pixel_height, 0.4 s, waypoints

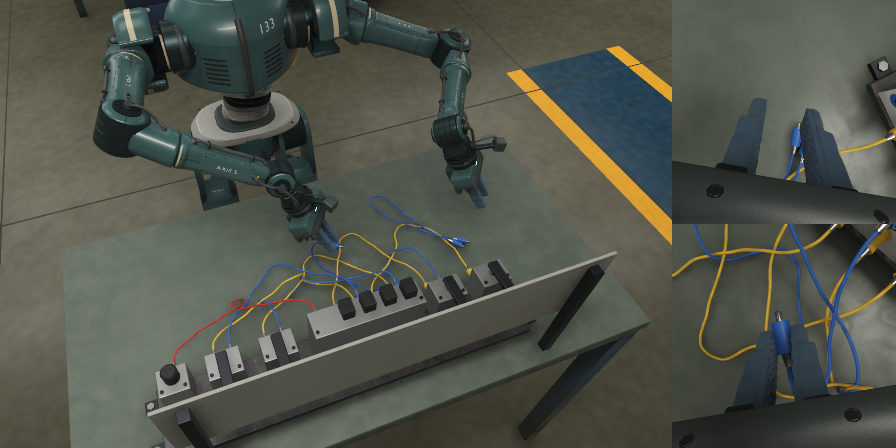R -14 928 690, 48 87 -12, -24 0 -97, 13. L 340 918 814, 49 86 -14, -30 1 -95, 28. Base. Camera 1056, 0 78 62, 100 0 0

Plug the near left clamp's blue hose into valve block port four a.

R331264125499569500488 L480197138 B500500500
